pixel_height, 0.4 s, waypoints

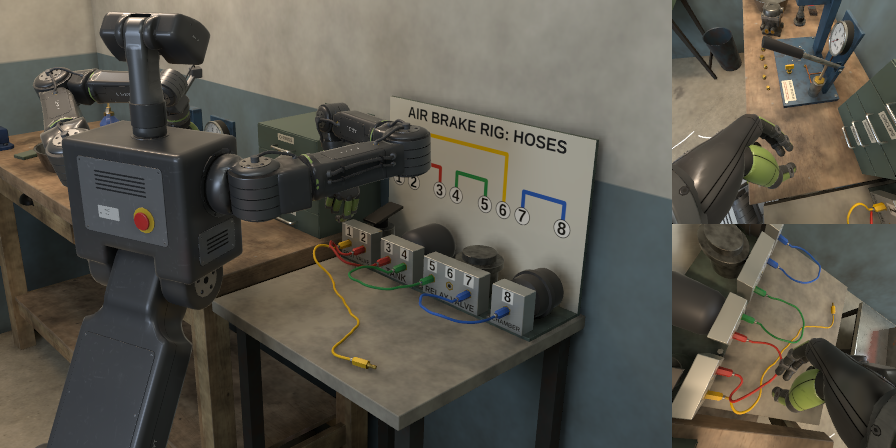R 2 628 1731, -22 89 40, 38 45 -81, 16, tips 15 31 125, 24 62 125, 6 62 126, -10 40 66, -22 39 59. L -320 522 1818, 59 80 15, 70 -40 -60, 16, tips 15 -31 125, 24 -62 126, 6 -62 125, -10 -40 66, -21 -39 60. Base. Camera 816, 0 36 93, 100 1 0

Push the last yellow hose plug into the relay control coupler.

R336193248519459475501t500500500i500500500m500500500r500500500l500500500 L203157293500500500501t500500500i500499500m500500500r500500500l499500500 B500500500
